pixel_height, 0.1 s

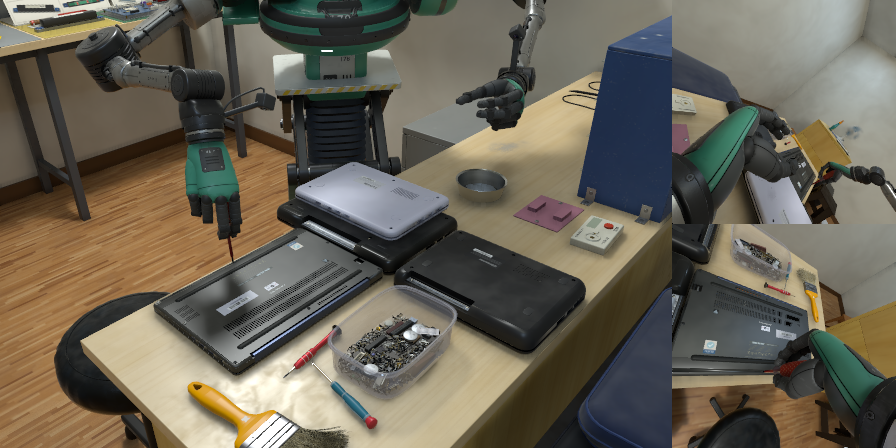R -187 495 828, -9 99 13, 31 15 -94, 9, tips 16 33 124, 24 59 126, 6 56 125, -10 43 56, -22 42 51. L 239 377 1041, -89 2 -46, -46 3 89, 42, tips 15 -18 124, 23 -75 126, 6 -75 125, -10 -40 66, -21 -39 60. Base. Camera 584, -1 51 86, 100 2 0

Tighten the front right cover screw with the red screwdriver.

R225226088500500500491t503520493i498489496m500495498r500500500l500500500 L473103207500500500501t500500500i500500500m500500500r500500500l500500500
